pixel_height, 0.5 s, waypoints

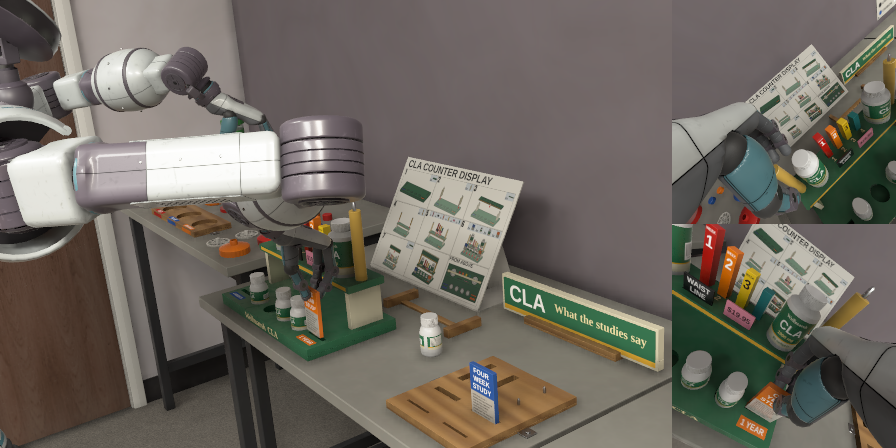R -113 611 1563, 0 100 0, 85 0 52, 3, tips 22 45 153, 34 69 155, 9 68 155. L -240 397 1862, 0 100 0, -96 0 -29, 48, tips 22 -24 153, 34 -92 155, 9 -92 154. Base. Camera 744, -3 29 96, 99 10 0

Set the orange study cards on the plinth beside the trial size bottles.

R312292124499496497497t503524491i498489496m498489495 L250160347500500500501t500500500i499500500m500499500 B500500500
